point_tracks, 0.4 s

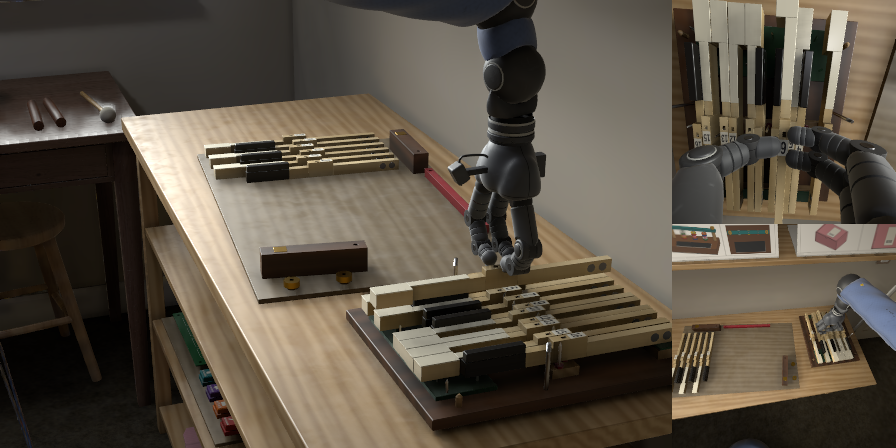R 224 56 1494, 1 93 37, -32 -35 88, 5, tips 0 -15 159, 15 13 160, -15 13 160. Base. Camera 714, -1 -93 -37
0: (507.4, 180.0, 1.450)
1: (507.2, 268.5, 1.483)
2: (498.6, 261.3, 1.505)
3: (0.000, -0.015, 0.159)
4: (0.015, 0.013, 0.160)
5: (-0.015, 0.013, 0.160)
base: (0.000, 0.000, 0.000)

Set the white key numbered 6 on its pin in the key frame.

0: (510.0, 181.9, 1.453)
1: (509.9, 269.4, 1.488)
2: (503.1, 263.8, 1.506)
3: (0.000, -0.007, 0.154)
4: (0.015, 0.007, 0.157)
5: (-0.015, 0.007, 0.157)
